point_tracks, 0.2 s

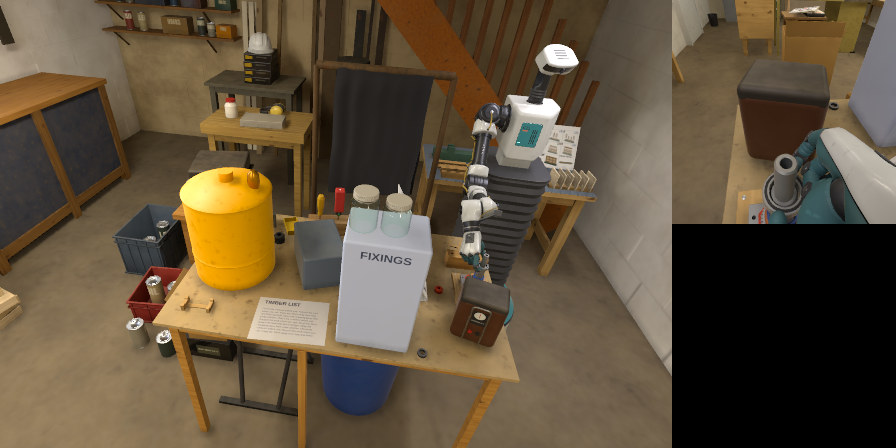R 544 161 1376, 42 87 26, -55 47 -69, 25, tips 16 19 107, 16 74 107, 7 45 62, -10 43 56, -22 42 51. Base. Camera 1038, 5 -82 -57
0: (471.3, 238.8, 1.345)
1: (483.5, 263.3, 1.392)
2: (480.1, 270.0, 1.361)
3: (0.016, 0.019, 0.107)
4: (0.016, 0.074, 0.107)
5: (0.007, 0.045, 0.062)
6: (-0.010, 0.043, 0.056)
7: (-0.022, 0.042, 0.051)
base: (0.000, 0.000, 0.000)

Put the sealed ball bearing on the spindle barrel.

0: (470.8, 240.6, 1.351)
1: (482.4, 266.2, 1.392)
2: (480.2, 270.6, 1.371)
3: (0.017, 0.027, 0.104)
4: (0.017, 0.067, 0.105)
